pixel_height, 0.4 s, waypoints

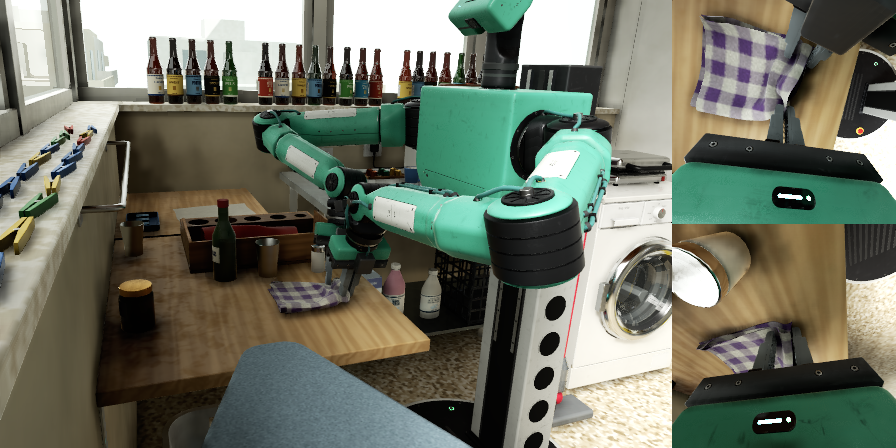R 15 433 1048, -7 96 -27, 98 11 14, 24. L 35 418 963, -19 94 29, 93 8 35, 3. Camera 450, 1 28 96, 100 -3 0

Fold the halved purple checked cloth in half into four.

R333279015500500500493 L345288032500500500501
